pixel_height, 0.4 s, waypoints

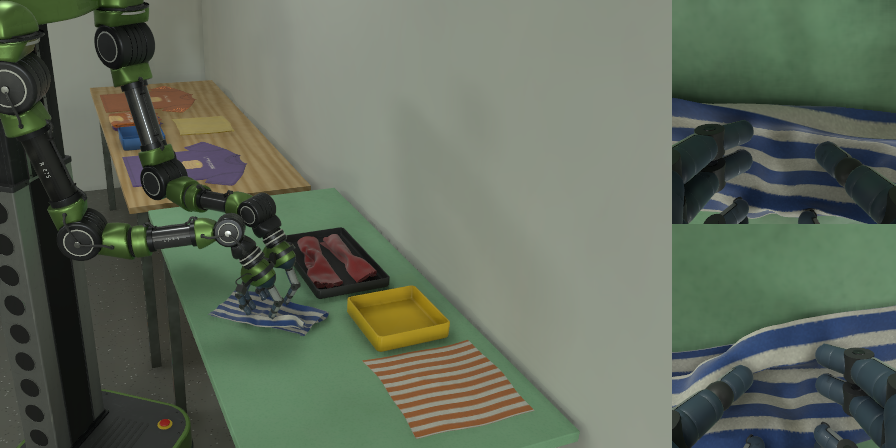R -162 979 1554, 3 99 12, -92 -2 40, 44, tips 0 -31 146, 12 30 147, -12 30 147. L -129 979 1624, -7 99 -11, 92 2 -40, 43, tips 0 31 146, 12 -30 146, -12 -30 147. Base. Camera 1014, 1 43 90, 100 -3 0

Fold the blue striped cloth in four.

R260314019500500500499t500500500i500499500m500499500 L275300019500500500501t500500500i500501500 B500500500
